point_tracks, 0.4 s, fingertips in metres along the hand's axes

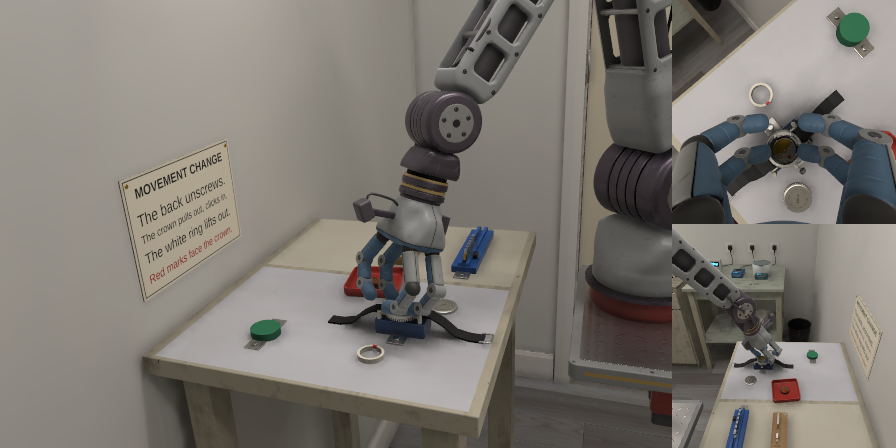R 70 111 800, -25 95 16, -46 -26 85, 28, tips 19 -22 131, 18 22 131, -18 22 130, -18 -22 130. Camera 417, -9 -94 -33
0: (412.8, 220.1, 0.781)
1: (398.0, 314.1, 0.780)
2: (378.4, 300.2, 0.820)
3 thumb: (0.019, -0.022, 0.131)
4 index: (0.018, 0.022, 0.131)
5 middle: (-0.018, 0.022, 0.130)
6 ring: (-0.018, -0.022, 0.130)

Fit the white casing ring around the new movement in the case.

0: (392.7, 222.3, 0.739)
1: (379.2, 324.5, 0.730)
2: (354.0, 302.8, 0.789)
3 thumb: (0.019, -0.033, 0.133)
4 index: (0.018, 0.033, 0.133)
5 middle: (-0.018, 0.033, 0.133)
6 ring: (-0.018, -0.033, 0.132)
